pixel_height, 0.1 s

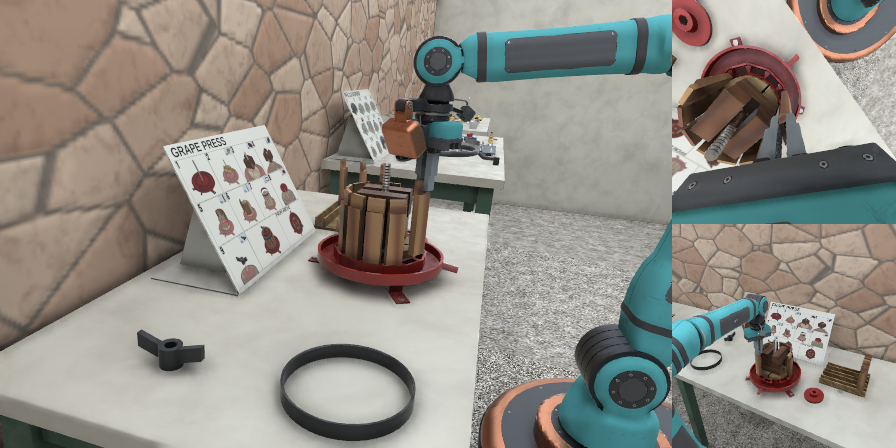R 183 206 942, 0 100 0, 68 0 -74, 8. Base. Camera 418, 2 30 95, 100 -5 0

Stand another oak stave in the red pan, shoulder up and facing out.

R419186202500500500492 B500500500
